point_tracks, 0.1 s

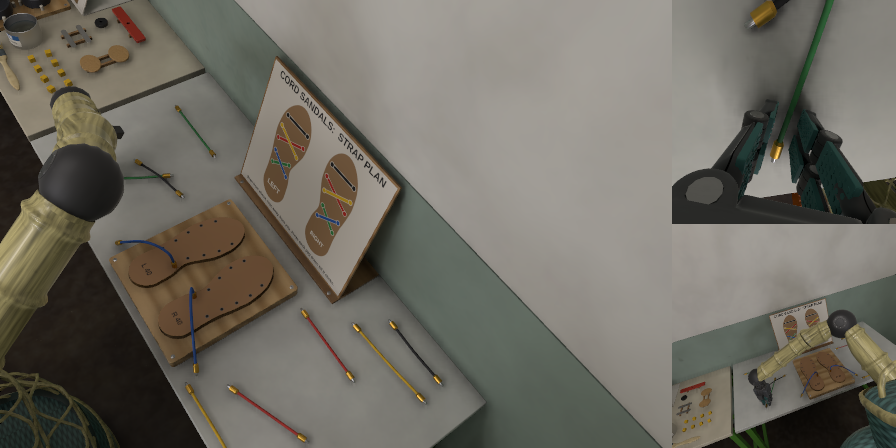R -587 -124 1467, -9 56 83, 13 83 -55, 24. Base. Camera 1206, 8 -56 -82
0: (85.0, 140.3, 1.368)
1: (98.4, 166.0, 1.479)
2: (96.8, 180.0, 1.455)
base: (0.000, 0.000, 0.000)

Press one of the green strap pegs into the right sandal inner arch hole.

0: (85.5, 141.3, 1.371)
1: (98.5, 170.6, 1.475)
2: (97.7, 177.1, 1.464)
